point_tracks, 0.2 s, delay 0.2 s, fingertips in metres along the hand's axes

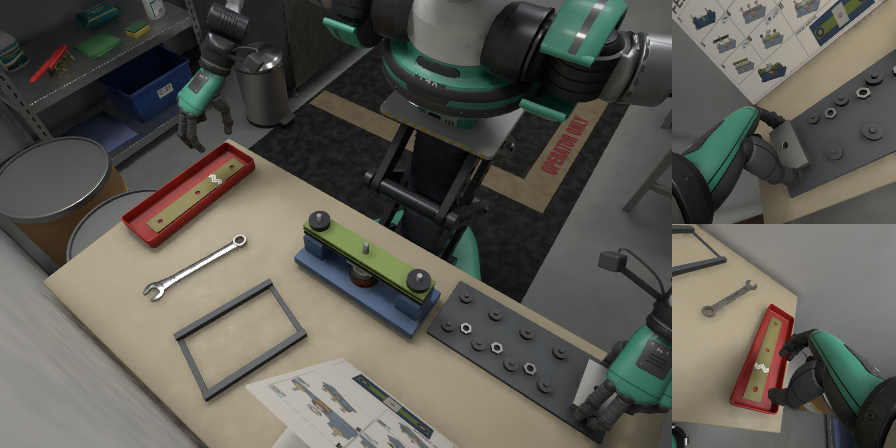R -256 -180 878, 4 60 80, -75 55 -37, 54, tips 15 12 125, 24 81 125, 7 81 125, -10 40 66, -22 39 60. L 392 246 631, 3 59 80, 60 -65 46, 76, tips 16 -4 125, 23 -98 127, 6 -94 125, -10 -41 62, -21 -40 55. Base. Camera 1542, -3 -60 -80
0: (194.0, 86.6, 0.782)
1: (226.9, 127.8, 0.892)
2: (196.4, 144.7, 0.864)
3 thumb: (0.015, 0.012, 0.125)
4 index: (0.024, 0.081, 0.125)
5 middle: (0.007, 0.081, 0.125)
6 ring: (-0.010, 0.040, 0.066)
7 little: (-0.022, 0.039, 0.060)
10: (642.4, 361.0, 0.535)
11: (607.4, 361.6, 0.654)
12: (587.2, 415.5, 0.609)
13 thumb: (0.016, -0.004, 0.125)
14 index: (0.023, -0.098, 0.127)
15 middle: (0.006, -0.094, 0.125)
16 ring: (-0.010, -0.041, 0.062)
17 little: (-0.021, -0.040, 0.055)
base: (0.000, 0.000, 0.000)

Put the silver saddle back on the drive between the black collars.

0: (194.0, 86.5, 0.782)
1: (226.8, 127.8, 0.892)
2: (196.5, 144.6, 0.864)
3 thumb: (0.015, 0.013, 0.125)
4 index: (0.023, 0.081, 0.125)
6 ring: (-0.010, 0.040, 0.065)
7 little: (-0.021, 0.039, 0.059)
10: (618.5, 334.8, 0.522)
11: (585.5, 344.2, 0.637)
12: (566.9, 389.4, 0.599)
13 thumb: (0.015, -0.018, 0.125)
14 index: (0.023, -0.095, 0.127)
15 middle: (0.006, -0.082, 0.124)
16 ring: (-0.010, -0.041, 0.057)
17 little: (-0.021, -0.040, 0.053)
